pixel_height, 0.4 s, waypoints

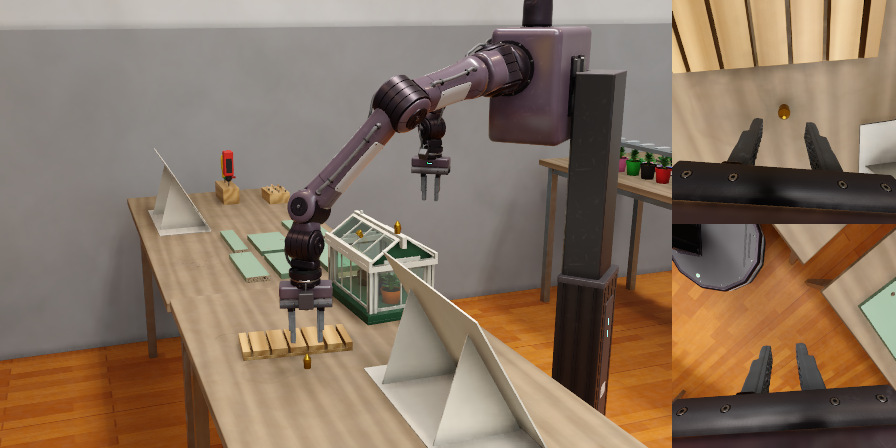R 282 520 2288, 0 100 0, -95 0 30, 26. L -68 659 1547, 0 100 0, 100 0 5, 46. Base. Camera 732, 0 26 97, 100 1 0

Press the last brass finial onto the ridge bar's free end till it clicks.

R429195212500500500500 L306338066500500500500 B500501500
